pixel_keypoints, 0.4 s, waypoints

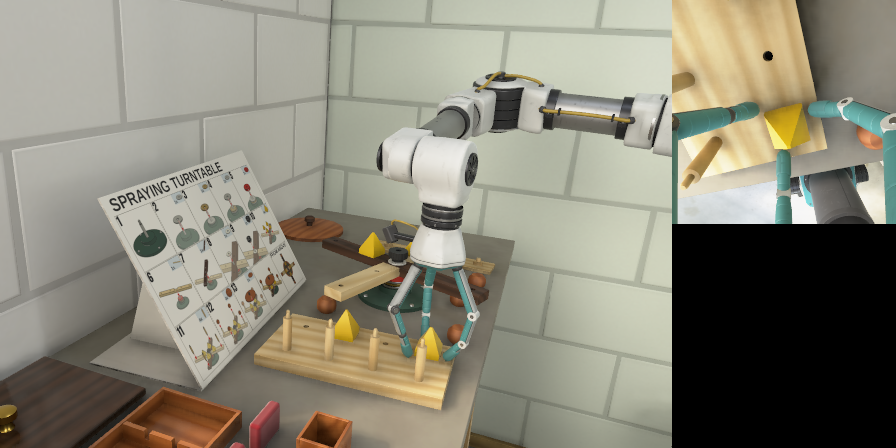R 144 193 864, -5 95 31, 90 -9 42, 55, tips 0 -34 199, 29 17 199, -29 17 199. Base. Camera 1270, 5 -95 -30

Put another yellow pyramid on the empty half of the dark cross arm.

R597576501575685505604676496t500511500i490494500m510494500 B499500499
